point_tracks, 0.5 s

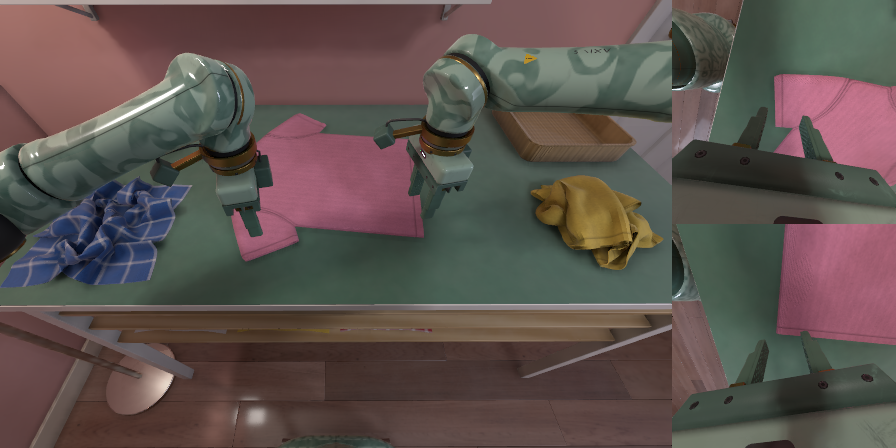R 152 -42 494, 0 62 79, -22 -77 60, 46. L -139 -12 472, 0 61 79, -23 -77 60, 46. Base. Head 0 52. Camera 456, 0 -62 -78
0: (440.2, 142.7, 0.400)
1: (428.1, 213.4, 0.475)
2: (413.0, 186.8, 0.514)
10: (233.0, 160.3, 0.378)
11: (252.2, 202.3, 0.492)
12: (254.2, 231.4, 0.453)
base: (0.000, 0.000, 0.000)
head: (-0.001, 0.902)

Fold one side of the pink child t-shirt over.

0: (436.4, 153.5, 0.419)
1: (419.3, 218.8, 0.495)
2: (416.4, 194.4, 0.532)
10: (242.4, 173.5, 0.394)
11: (264.2, 212.0, 0.507)
12: (255.6, 239.2, 0.470)
